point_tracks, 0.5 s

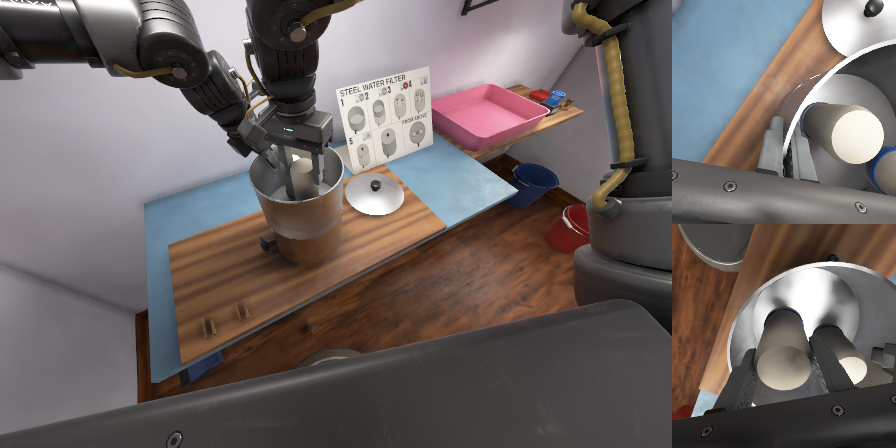R -63 -101 444, 1 59 81, -93 -30 23, 51. L -157 -153 551, 22 34 91, 78 51 -38, 4. Base. Camera 606, 0 -59 -81
0: (293.6, 112.4, 0.347)
1: (319.4, 176.8, 0.436)
2: (287.2, 167.8, 0.452)
10: (242.2, 124.3, 0.441)
11: (274.6, 162.7, 0.546)
12: (268.0, 158.7, 0.555)
base: (0.000, 0.000, 0.000)

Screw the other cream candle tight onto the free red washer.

0: (298.0, 138.2, 0.383)
1: (319.5, 192.5, 0.472)
2: (292.3, 184.4, 0.487)
10: (242.9, 124.3, 0.441)
11: (274.4, 162.3, 0.547)
12: (268.9, 159.0, 0.555)
